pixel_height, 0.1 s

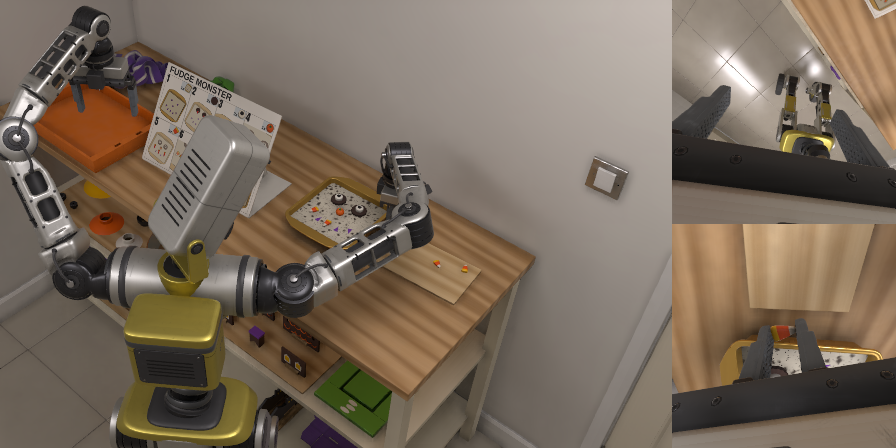R 204 1388 1522, 1 100 0, -34 1 -94, 25. L -471 1023 1456, 0 100 0, 100 0 -7, 110. Base. Camera 1477, 3 68 73, 100 -4 0

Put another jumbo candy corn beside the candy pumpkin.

R370215093499496501490 L107107454 B500500500
